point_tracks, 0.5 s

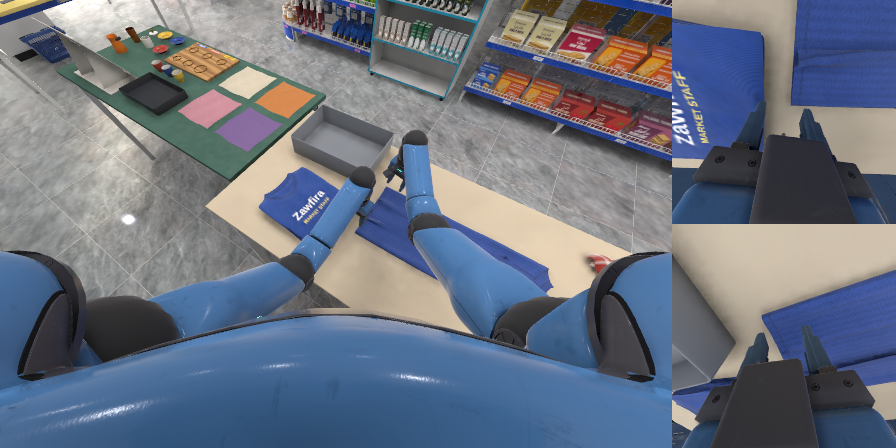R 244 -164 912, -2 43 90, 74 62 -27, 50. L 74 -23 838, 0 47 88, 74 60 -32, 50. Base. Head 0 62. Camera 810, 0 -47 -88
0: (403.8, 163.1, 0.804)
1: (388.1, 177.9, 0.922)
2: (402.0, 187.7, 0.903)
10: (357.9, 198.8, 0.732)
11: (362.2, 222.5, 0.827)
12: (347.9, 211.5, 0.849)
base: (0.000, 0.000, 0.000)
head: (0.002, 1.083)

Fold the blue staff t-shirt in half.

0: (401.1, 166.2, 0.817)
1: (385.9, 181.4, 0.934)
2: (400.3, 190.2, 0.915)
10: (362.7, 202.9, 0.743)
11: (366.7, 225.5, 0.838)
12: (351.8, 215.3, 0.859)
